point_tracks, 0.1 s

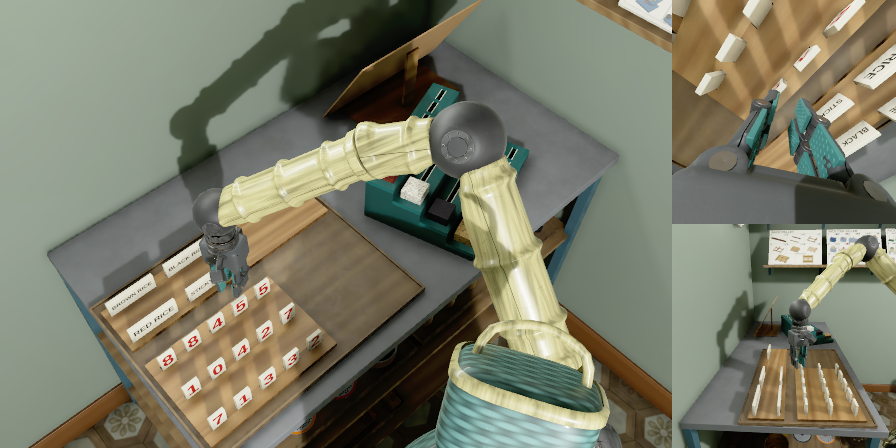R -216 118 1455, 0 60 80, -93 -29 22, 24. Base. Camera 1337, 0 -60 -80
0: (223.4, 246.3, 1.360)
1: (240.6, 283.0, 1.450)
2: (221.5, 276.5, 1.460)
base: (0.000, 0.000, 0.000)

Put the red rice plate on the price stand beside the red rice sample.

0: (201.4, 252.8, 1.353)
1: (218.9, 290.3, 1.442)
2: (201.2, 281.6, 1.455)
